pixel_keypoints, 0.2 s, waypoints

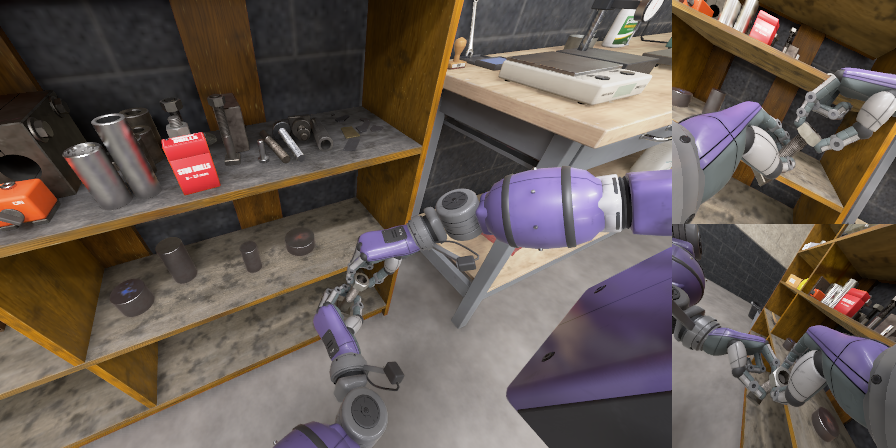R 49 111 546, -36 72 59, -93 -22 -30, 17, tips 15 24 124, 16 66 125, 6 45 63, -11 42 56. L 30 151 577, 37 -34 86, 81 58 -12, 12, tips 16 -32 124, 24 -59 125, 6 -59 125, -10 -43 56. Head -36 42. Camera 1084, 0 -74 -67

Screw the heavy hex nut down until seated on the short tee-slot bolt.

R553521498529586490519579508t500512497i502488497m500500500r500500500 L491664498518609500509602497t503475490i498510496m499510496r500500500
